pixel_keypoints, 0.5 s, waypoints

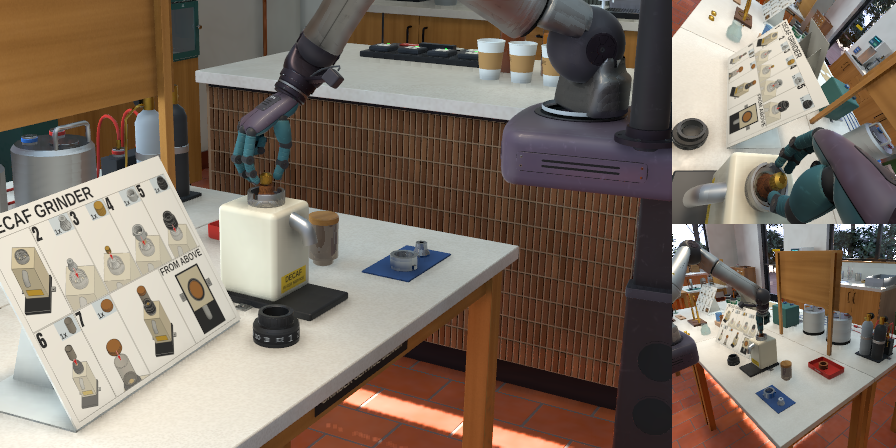R -120 -85 1783, 0 95 30, -88 14 -45, 29, tips 15 25 124, 24 69 125, 6 69 126, -10 40 66, -21 39 59. Base. Camera 675, 1 -95 -30

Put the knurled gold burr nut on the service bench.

R428319500441425489418421511t500503500i500498500m500497500r500500500l500500500 B500500500
